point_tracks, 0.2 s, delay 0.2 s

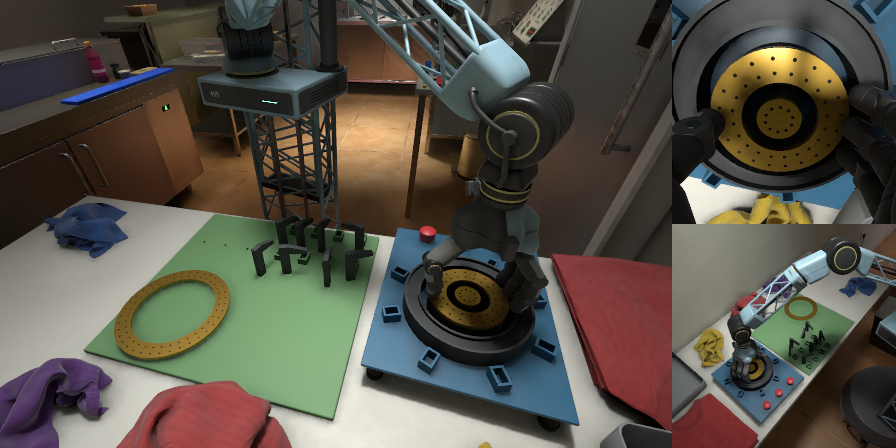R 229 105 548, 4 79 61, 100 0 -6, 102, tips 0 -63 176, 30 62 178, 0 61 178, -30 62 178. Camera 533, -3 -80 -60
0: (489.9, 229.9, 0.475)
1: (435.0, 285.6, 0.552)
2: (509.3, 286.1, 0.545)
3: (0.000, -0.063, 0.176)
4: (0.030, 0.062, 0.178)
5: (0.000, 0.061, 0.178)
6: (-0.030, 0.062, 0.178)

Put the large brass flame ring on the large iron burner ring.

0: (491.7, 223.9, 0.469)
1: (435.7, 281.1, 0.545)
2: (511.1, 281.5, 0.538)
3: (0.000, -0.064, 0.176)
5: (0.000, 0.062, 0.178)
